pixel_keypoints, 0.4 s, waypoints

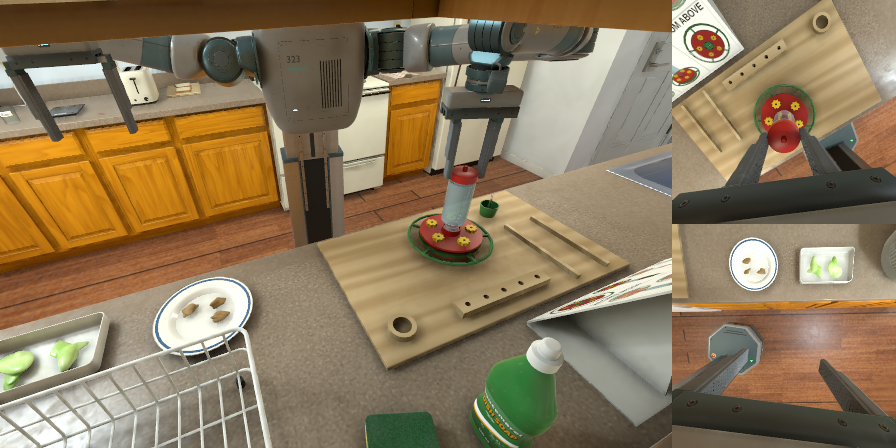R -481 -187 624, 3 80 59, -98 16 -16, 128. L 272 -112 665, 4 80 59, -100 0 6, 56. Base. Camera 519, -3 -81 -59

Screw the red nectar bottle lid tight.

R226259500299353500218365500 L639339506610420520643428489 B500500500
